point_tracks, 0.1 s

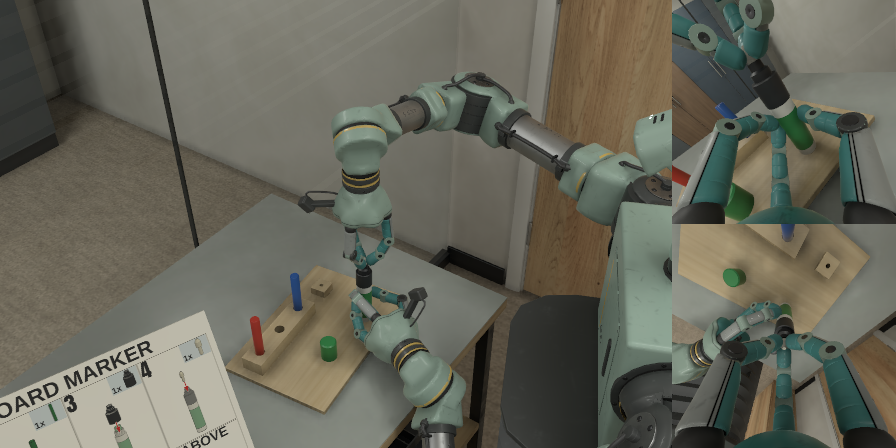R 48 57 1303, 5 80 59, 51 -53 67, 5, tips 0 -10 146, 9 5 146, -8 5 146. L 47 130 1346, -44 -51 74, 90 -31 32, 18, tips 0 25 146, 7 -11 141, -6 -11 141. Base. Camera 995, -5 -79 -61
0: (360.8, 198.5, 1.232)
1: (359.6, 260.9, 1.294)
2: (366.7, 252.7, 1.311)
3: (0.000, -0.010, 0.146)
4: (0.009, 0.005, 0.146)
5: (-0.008, 0.005, 0.146)
10: (395.7, 339.7, 1.257)
11: (371.0, 293.6, 1.352)
12: (352.1, 300.9, 1.340)
13: (0.000, 0.025, 0.146)
14: (0.007, -0.011, 0.141)
15: (-0.006, -0.011, 0.141)
base: (0.000, 0.000, 0.000)

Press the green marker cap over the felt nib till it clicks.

0: (361.1, 197.0, 1.230)
1: (360.5, 258.7, 1.295)
2: (366.3, 252.1, 1.308)
3: (0.000, 0.000, 0.141)
4: (-0.003, -0.002, 0.138)
5: (0.004, -0.003, 0.138)
10: (395.5, 340.0, 1.257)
11: (367.2, 295.3, 1.350)
12: (355.6, 299.7, 1.342)
13: (0.000, 0.007, 0.138)
14: (0.001, 0.001, 0.135)
15: (0.001, 0.002, 0.133)
